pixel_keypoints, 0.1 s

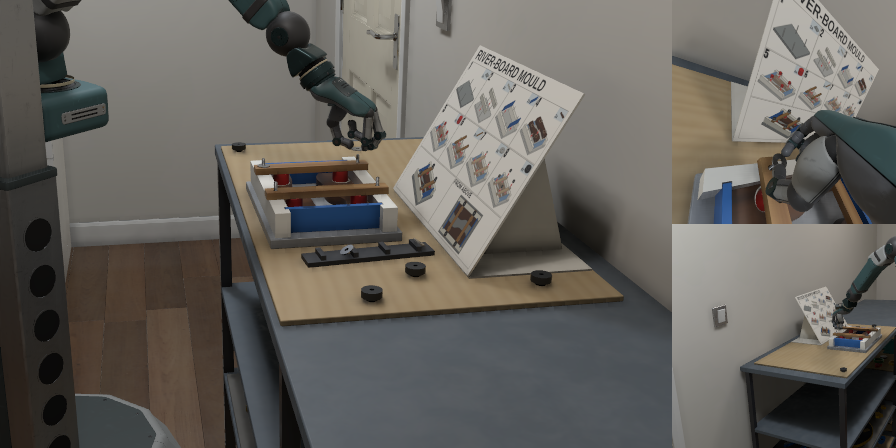R 39 -126 1667, 7 91 41, 88 14 -46, 7, tips 18 30 107, 18 61 109, 6 45 64. Base. Camera 1405, 2 -94 -34

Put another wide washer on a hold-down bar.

R518295501516393500526395502t500502498i501495497m500500500 B500500500
